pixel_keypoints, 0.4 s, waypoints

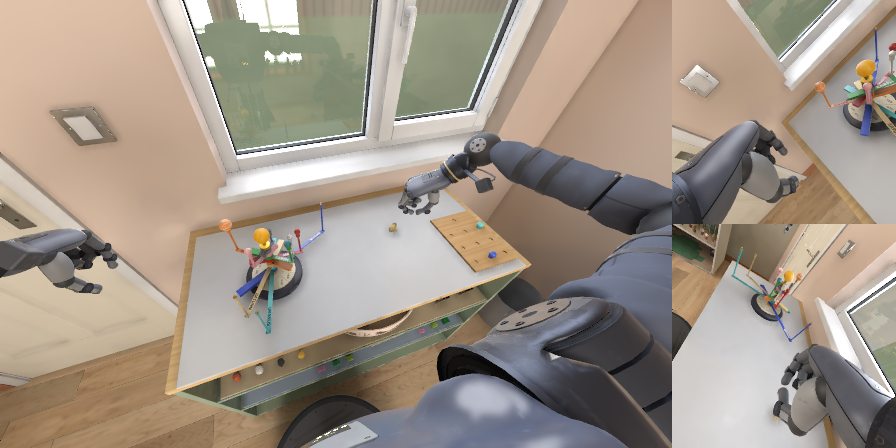R 218 -28 636, -2 69 72, -100 -8 5, 0, tips 18 35 107, 19 55 108, 6 43 74, -10 40 66, -22 39 60. L -423 92 405, 0 68 73, 11 73 -68, 20, tips 15 -22 125, 15 -72 126, 6 -43 74, -10 -40 66, -21 -39 60. Base. Head -26 46. Camera 625, 0 -70 -72

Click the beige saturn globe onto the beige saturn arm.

R576442591575490577560481601t498480501i497523500m500500500r500500500l500500500 L203509500259591496275558505t500501500i500500500m500500500r500500500l500500500 B500500500 E499500
